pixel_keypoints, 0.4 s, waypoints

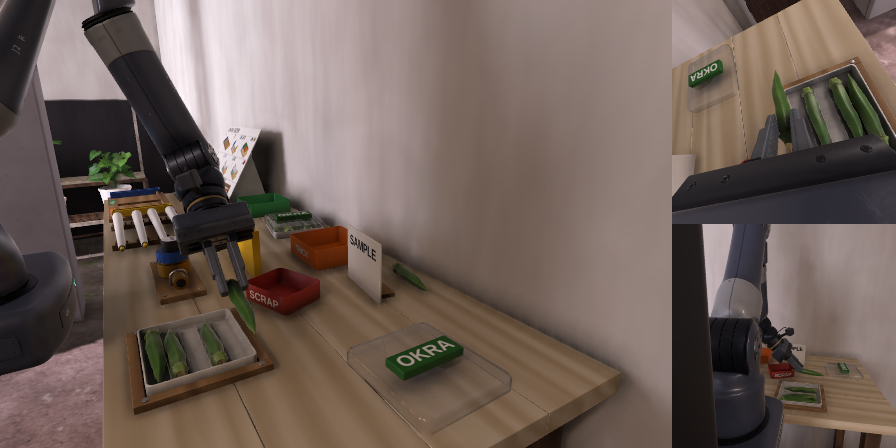R -148 87 586, 39 84 -38, -89 23 -40, 18. Base. Camera 329, -2 -96 -27

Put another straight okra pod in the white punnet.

R329500501361599506338610508
